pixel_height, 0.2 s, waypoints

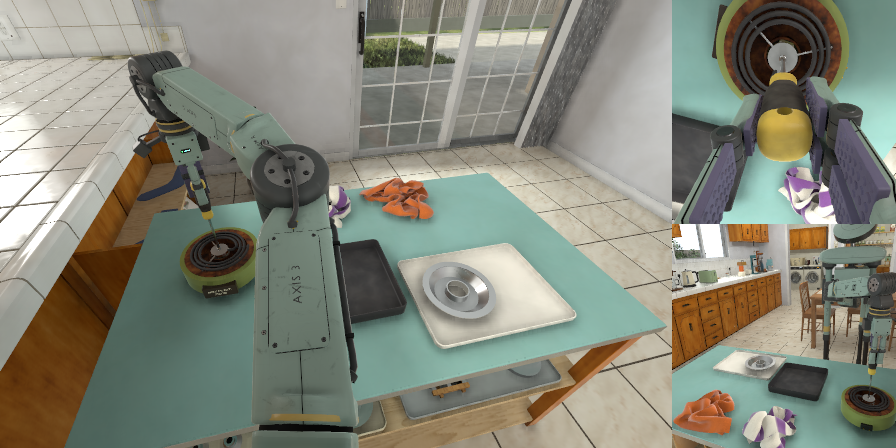R -308 387 573, 0 100 0, -50 0 86, 31. Base. Head -22 40. Camera 642, 0 64 77, 100 0 0

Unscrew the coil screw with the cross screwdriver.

R198192253499366500469 B501500500
